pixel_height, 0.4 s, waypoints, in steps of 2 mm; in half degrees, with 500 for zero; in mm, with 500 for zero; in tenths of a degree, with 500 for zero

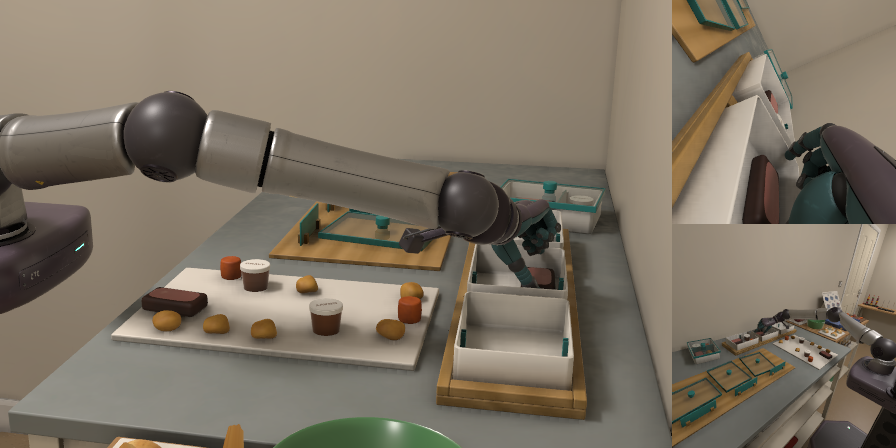R 275 424 1166, 55 81 20, 20 -36 91, 56, tips 15 -1 124, 15 95 126, 7 44 74, -10 40 66, -21 39 59. Base. Camera 1322, 0 30 96, 100 0 0

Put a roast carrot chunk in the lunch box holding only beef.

R538237472508500499495t500507500i500496500m500500500l500500500 B500500500
